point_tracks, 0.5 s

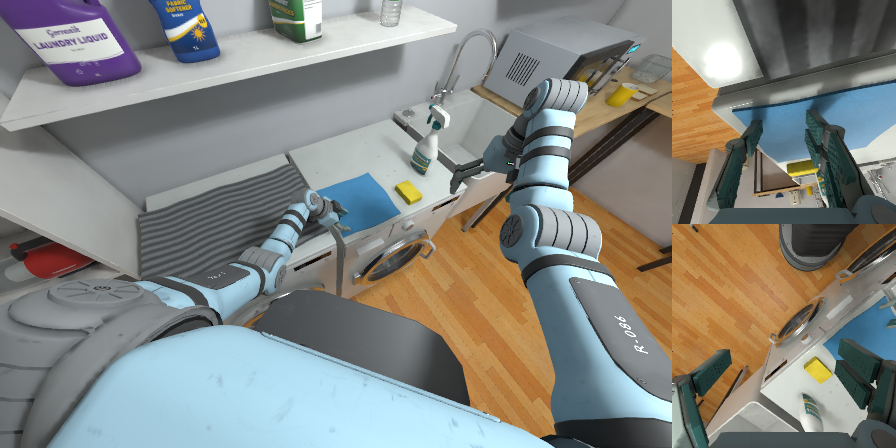R 361 -76 565, 0 55 83, -95 -25 17, 120. L 28 -11 821, 51 23 83, -29 -86 42, 55. Camera 1556, 0 -55 -83
0: (509.2, 154.6, 0.465)
1: (508.4, 199.5, 0.553)
2: (449.5, 186.8, 0.576)
10: (324.9, 210.8, 0.721)
11: (339.7, 211.4, 0.836)
12: (345.9, 228.8, 0.805)

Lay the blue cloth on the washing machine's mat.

0: (509.2, 154.6, 0.465)
1: (508.3, 199.5, 0.553)
2: (449.5, 186.8, 0.576)
10: (324.7, 211.8, 0.725)
11: (339.4, 212.2, 0.840)
12: (345.5, 229.5, 0.809)
